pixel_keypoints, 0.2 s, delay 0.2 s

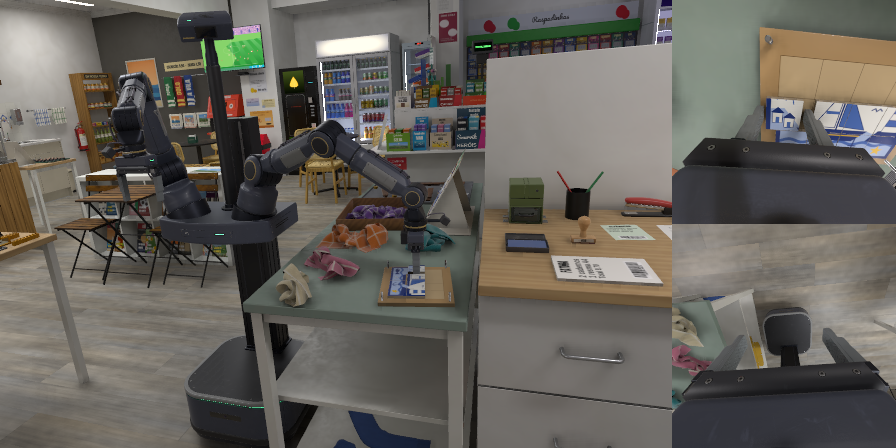R -564 -79 1365, 7 95 29, -95 -2 32, 110. L 247 131 1428, 7 96 27, -18 28 -94, 57. Base. Camera 576, -8 -96 -28

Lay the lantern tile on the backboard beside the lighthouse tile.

R300397500 L578501511579564500579555501 B500500500
